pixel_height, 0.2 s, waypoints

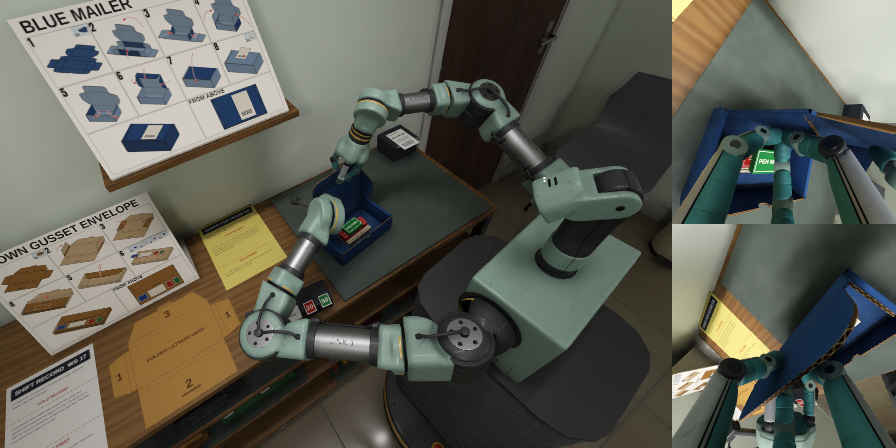R -31 641 702, -38 92 0, 66 27 -70, 0, tips 0 -9 146, 4 5 145, -5 4 145. L -69 716 648, -4 70 72, -13 -72 69, 0, tips 0 5 145, 7 -6 146, -6 -6 146. Base. Camera 862, -5 77 64, 100 6 0

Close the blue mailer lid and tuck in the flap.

R339178217500500500541t500531477i468479466m533480466 L327208147500500500516t500481486i475514478m525515478 B500500500
